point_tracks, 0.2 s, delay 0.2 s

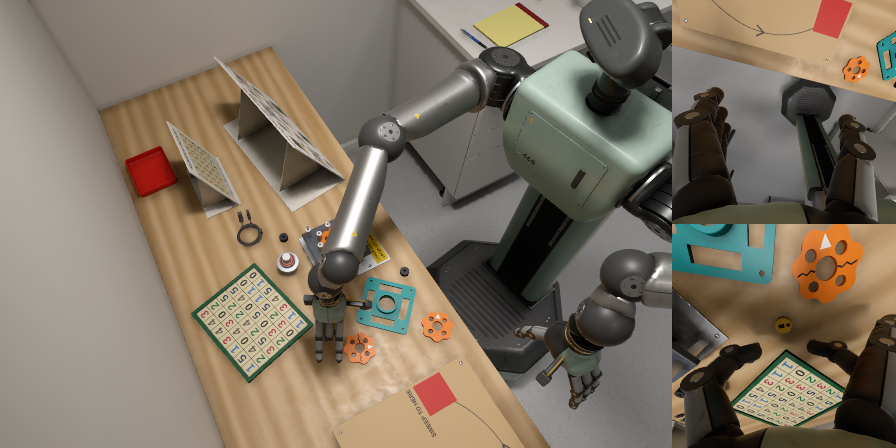R -10 232 1218, 4 50 86, -6 86 -50, 48, tips 0 -33 129, 23 101 131, 0 32 131, -23 102 129. L 403 260 930, 3 51 86, -60 -67 43, 126, tips 0 76 145, 23 -74 147, 0 -74 147, -23 -74 147. Base. Camera 1222, -4 -51 -86
0: (328.3, 299.2, 1.114)
1: (331.8, 304.4, 1.235)
2: (330.2, 330.8, 1.201)
3: (0.000, -0.033, 0.129)
4: (0.023, 0.101, 0.131)
5: (0.000, 0.032, 0.131)
6: (-0.023, 0.102, 0.129)
10: (574.3, 342.4, 0.827)
11: (520.2, 332.0, 0.961)
12: (581.8, 393.9, 0.899)
13: (0.000, 0.076, 0.145)
14: (0.023, -0.074, 0.147)
15: (0.000, -0.074, 0.147)
16: (-0.023, -0.074, 0.147)
base: (0.000, 0.000, 0.000)

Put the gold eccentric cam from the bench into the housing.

0: (328.8, 305.3, 1.143)
1: (335.1, 310.4, 1.262)
2: (327.5, 335.4, 1.230)
4: (0.023, 0.103, 0.128)
5: (0.000, 0.031, 0.131)
6: (-0.023, 0.103, 0.129)
10: (574.4, 342.1, 0.827)
11: (520.3, 331.7, 0.961)
12: (581.9, 393.6, 0.899)
